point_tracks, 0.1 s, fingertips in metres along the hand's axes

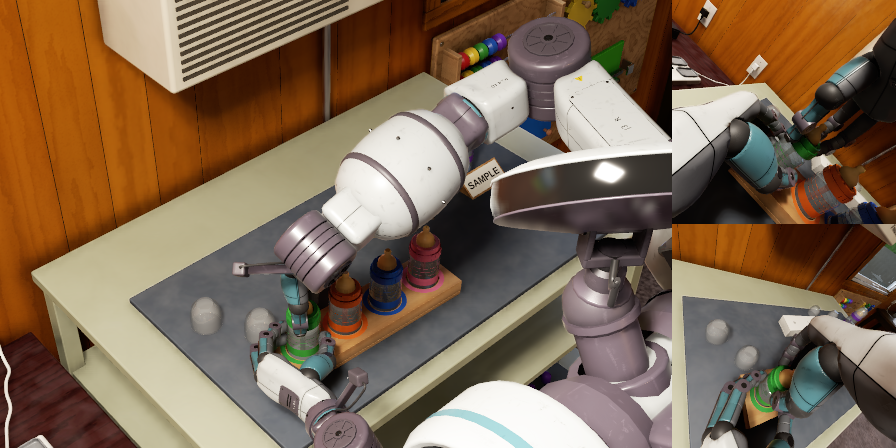R -53 130 1595, -3 76 65, 2 -64 76, 42, tips 22 25 153, 30 87 154, 5 88 154. L -53 175 1622, 18 -46 87, 98 12 -14, 44, tips 20 -25 153, 30 -89 155, 6 -90 154. Base. Camera 1269, 1 -76 -66
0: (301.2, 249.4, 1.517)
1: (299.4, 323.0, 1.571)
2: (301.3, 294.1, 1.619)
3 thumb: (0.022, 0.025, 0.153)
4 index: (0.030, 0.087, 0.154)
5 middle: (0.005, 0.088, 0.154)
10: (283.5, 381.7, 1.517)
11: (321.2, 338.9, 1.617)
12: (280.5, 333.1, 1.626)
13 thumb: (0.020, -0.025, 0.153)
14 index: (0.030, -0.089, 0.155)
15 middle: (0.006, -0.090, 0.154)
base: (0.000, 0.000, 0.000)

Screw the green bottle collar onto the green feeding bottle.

0: (299.9, 250.8, 1.516)
1: (293.1, 319.3, 1.579)
2: (307.6, 299.3, 1.611)
3 thumb: (0.024, 0.058, 0.144)
4 index: (0.029, 0.067, 0.148)
5 middle: (0.007, 0.077, 0.150)
10: (283.6, 382.1, 1.517)
11: (316.8, 338.7, 1.618)
12: (285.3, 334.2, 1.625)
13 thumb: (0.023, -0.058, 0.145)
14 index: (0.029, -0.067, 0.149)
15 middle: (0.006, -0.078, 0.151)
